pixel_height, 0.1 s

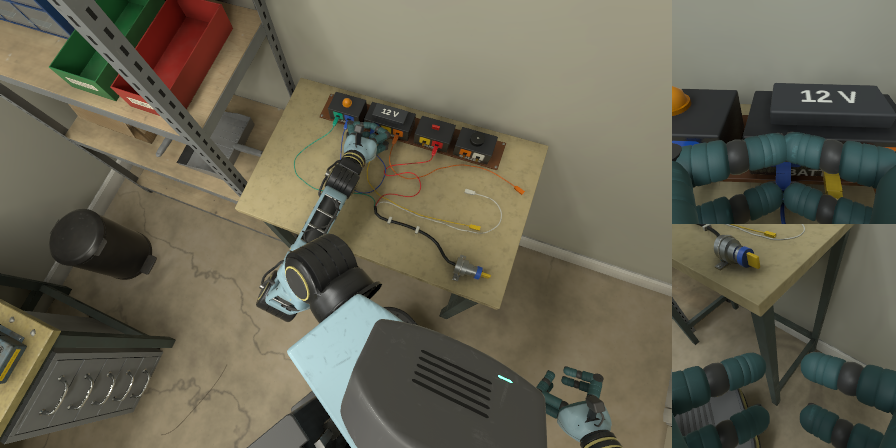R 337 902 -44, -18 57 80, 98 0 22, 18, tips 19 -17 109, 19 17 109, -19 17 109, -19 -17 109. L -17 931 578, 35 33 88, 93 -1 -37, 0, tips 19 5 105, 19 -5 103, -19 -8 108, -19 8 108. Base. Camera 983, -12 94 31, 99 13 0

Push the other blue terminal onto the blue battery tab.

R553369081500500500500t500500500i500500500m500499500r500500500 L371127051501500500500t500503501i500497501m500507497r500493497 B500500499
